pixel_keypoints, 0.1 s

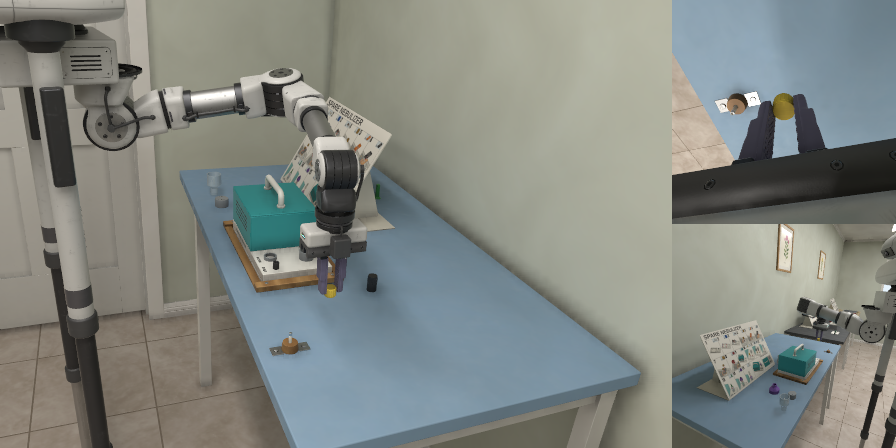R -10 112 1076, -6 91 41, 93 -10 35, 20. Base. Camera 1490, 7 -91 -41

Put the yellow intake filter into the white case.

R483474539475562541485559534 B500500500
